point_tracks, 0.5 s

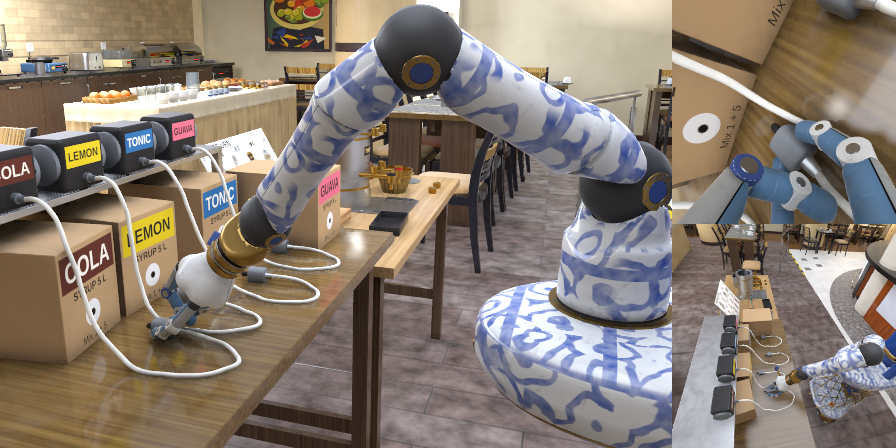R -265 148 1013, -67 61 43, 65 76 -5, 32, tips 0 29 102, 19 9 151, -20 9 150. Base. Camera 1252, 0 -96 -28
0: (209.4, 273.8, 0.961)
1: (153.4, 305.3, 1.014)
2: (174.8, 331.0, 1.011)
3: (0.000, 0.029, 0.102)
4: (0.019, 0.009, 0.151)
5: (-0.020, 0.009, 0.150)
base: (0.000, 0.000, 0.000)

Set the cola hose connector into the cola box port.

0: (195.4, 255.8, 0.952)
1: (139.7, 294.9, 0.996)
2: (156.2, 312.7, 0.996)
3: (0.000, 0.028, 0.101)
4: (0.007, 0.010, 0.147)
5: (-0.009, 0.007, 0.147)
